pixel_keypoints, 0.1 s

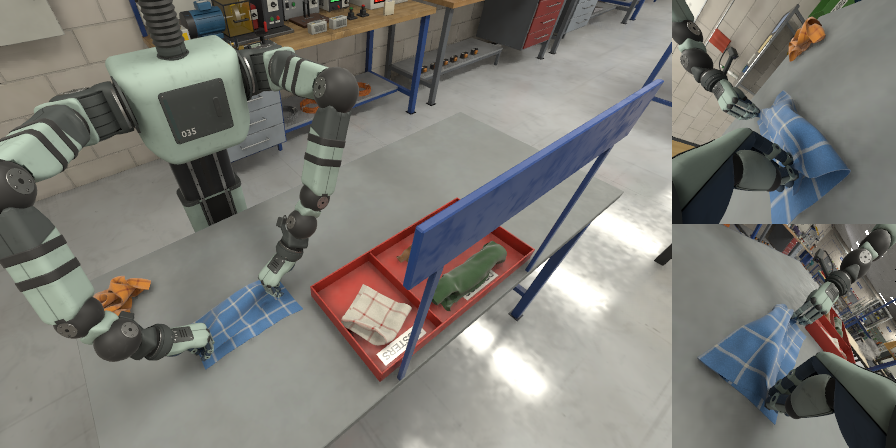R -300 278 758, 0 70 72, 84 -38 37, 0, tips 14 30 106, 18 42 105, 4 42 107, -11 38 102. L -156 164 870, 0 70 72, 71 -50 49, 0, tips 12 -38 104, 20 -46 107, 4 -33 103, -10 -38 102. Base. Camera 770, -1 -69 -72

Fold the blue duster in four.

R349648503362691503370684503t503534483i498480490m500487493r500500500 L432553500t504472485i496522490m500504498r500500500 B500500500
